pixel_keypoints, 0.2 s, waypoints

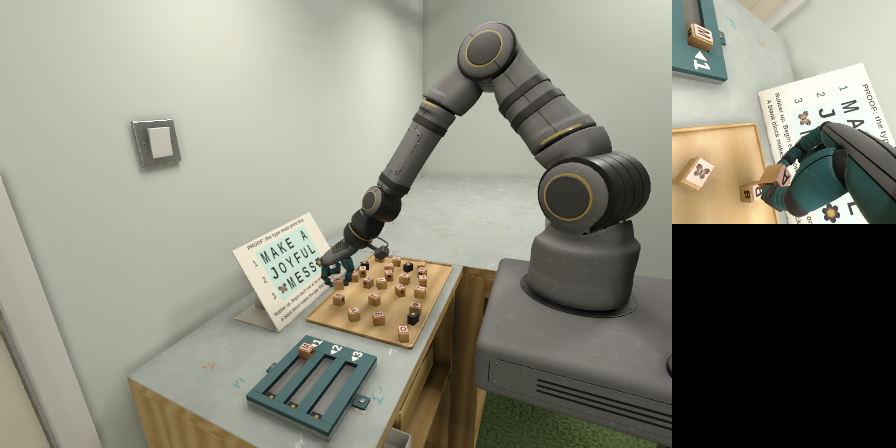R 6 134 800, 10 84 54, -99 9 5, 10, tips 13 24 104, 13 56 105, 6 36 55. Base. Camera 452, -7 -95 -31

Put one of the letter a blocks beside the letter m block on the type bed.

R495530459500594467491598455t501509498i501491498m500500499 B500500500
